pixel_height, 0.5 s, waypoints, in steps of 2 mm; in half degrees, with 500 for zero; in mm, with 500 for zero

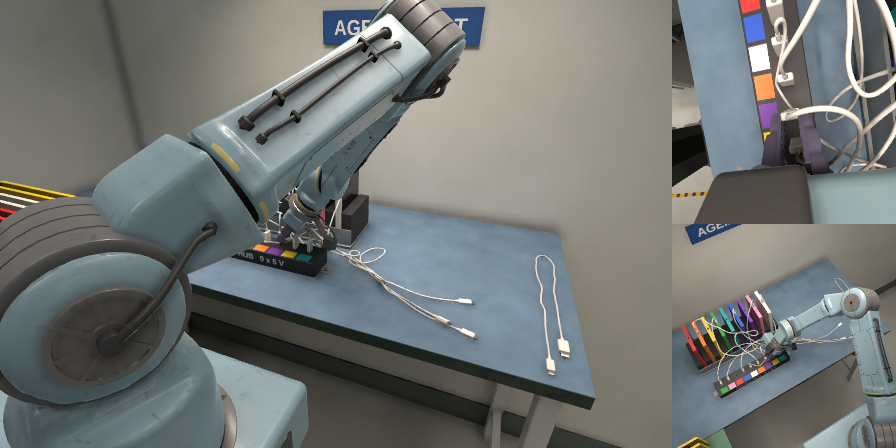R -119 405 742, -54 81 22, 37 -1 93, 14. Camera 1271, 0 45 89, 100 0 0

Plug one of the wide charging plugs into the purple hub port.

R283234434498501497486
